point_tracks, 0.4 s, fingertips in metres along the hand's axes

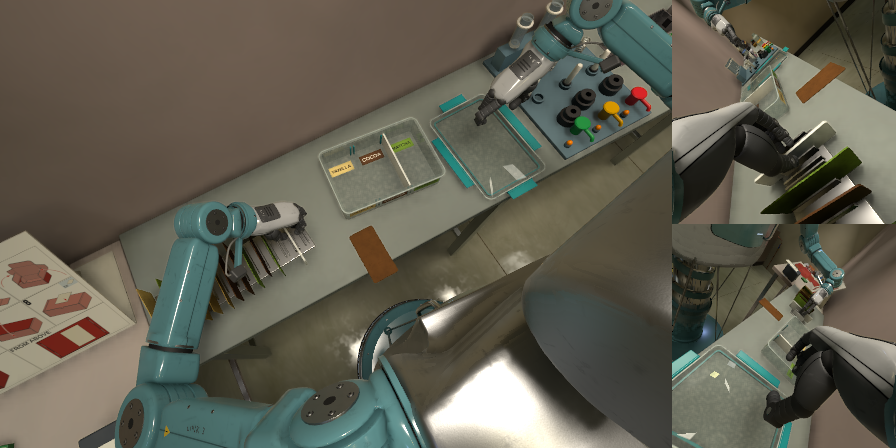R 316 -214 742, 5 33 94, -88 46 -12, 36, tips 15 12 112, 15 82 113, 6 44 74. L -97 17 787, 8 31 95, -85 52 -10, 14, tips 15 -32 125, 22 -62 126, 4 -62 126. Base. Camera 786, -5 -33 -94
0: (521.1, 71.0, 0.629)
1: (507.4, 108.3, 0.746)
2: (483.8, 120.4, 0.739)
3 thumb: (0.015, 0.012, 0.112)
4 index: (0.015, 0.082, 0.113)
5 middle: (0.006, 0.044, 0.074)
10: (275.2, 211.6, 0.673)
11: (281.2, 235.6, 0.785)
12: (295.4, 227.0, 0.789)
13 thumb: (0.015, -0.032, 0.125)
14 index: (0.022, -0.062, 0.126)
15 middle: (0.004, -0.062, 0.126)
base: (0.000, 0.000, 0.000)

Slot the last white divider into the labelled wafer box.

0: (521.1, 71.0, 0.629)
1: (507.6, 108.3, 0.746)
2: (483.7, 120.5, 0.739)
5 middle: (0.006, 0.044, 0.075)
10: (275.3, 211.7, 0.673)
11: (284.2, 233.9, 0.785)
12: (292.6, 228.7, 0.787)
13 thumb: (0.015, -0.040, 0.124)
14 index: (0.021, -0.053, 0.125)
15 middle: (0.004, -0.054, 0.125)
